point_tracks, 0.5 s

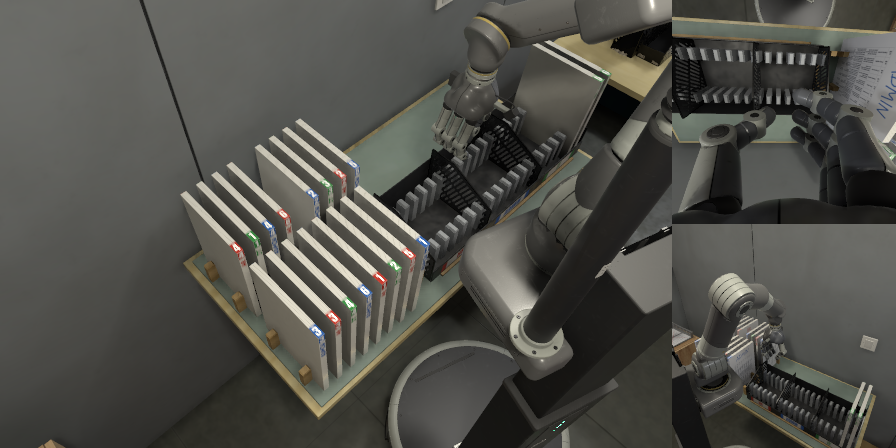R 282 -190 1226, -3 59 80, -74 53 -41, 22, tips 0 -24 176, 30 21 178, 0 21 178, -30 21 178. Base. Camera 1261, -2 -58 -82
0: (472.2, 97.5, 1.130)
1: (465.9, 134.6, 1.235)
2: (454.0, 143.2, 1.218)
3: (0.000, -0.024, 0.176)
4: (0.030, 0.021, 0.178)
5: (0.000, 0.021, 0.178)
6: (-0.030, 0.021, 0.178)
base: (0.000, 0.000, 0.000)

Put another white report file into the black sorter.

0: (423.5, 134.4, 1.070)
1: (420.9, 170.6, 1.175)
2: (407.9, 180.0, 1.157)
